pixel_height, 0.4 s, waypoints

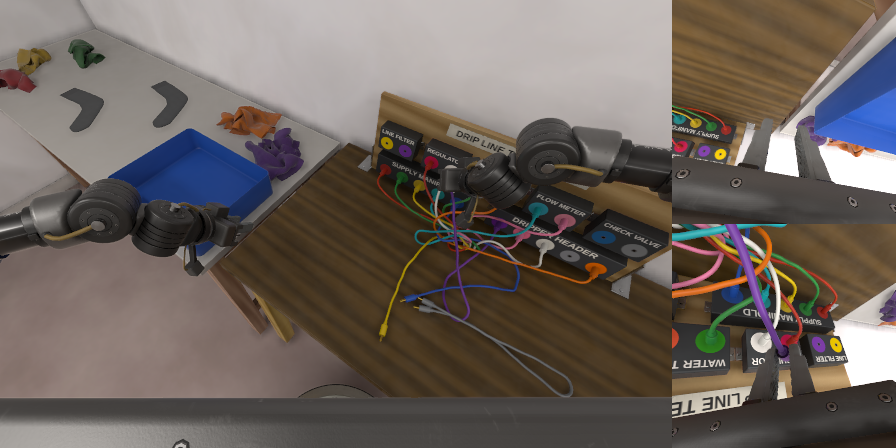R 274 502 495, -1 70 72, -100 0 -2, 14. L -222 550 397, 31 75 59, -88 0 48, 28. Base. Head 0 54. Camera 725, 0 81 58, 100 0 0

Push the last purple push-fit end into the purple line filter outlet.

R406155215505552498486 L240223174500500500500 B500500500
